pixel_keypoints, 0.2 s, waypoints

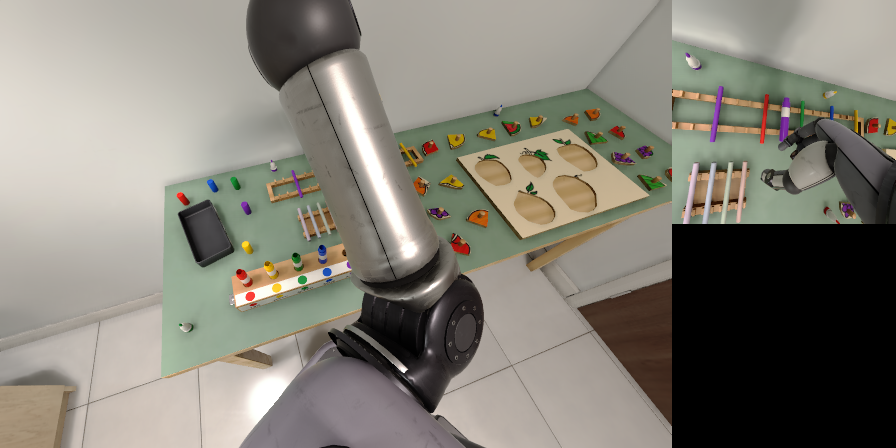R -3 -147 641, -25 87 42, 32 -33 89, 19, tips 13 17 105, 13 62 105, 5 37 62, -8 34 55. Base. Head -48 58. Camera 579, 0 -52 -85

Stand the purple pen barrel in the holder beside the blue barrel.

R507324512494400543506396535t500500500i500500500m500500500r500500500 B500500500 E503499
